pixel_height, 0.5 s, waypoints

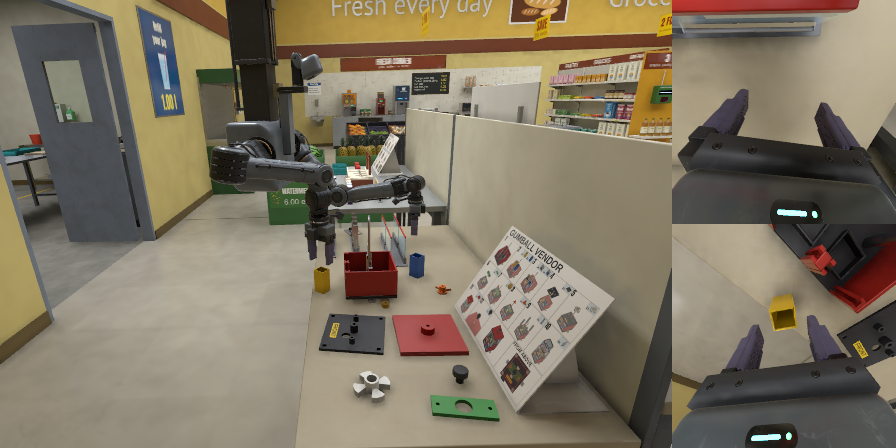R -66 507 1162, 0 100 0, 78 0 -62, 62. L 339 574 1618, 0 100 0, 19 0 98, 94. Base. Camera 631, -1 32 95, 100 3 0

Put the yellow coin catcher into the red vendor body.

R320260113500500500500 L413228057 B500500500
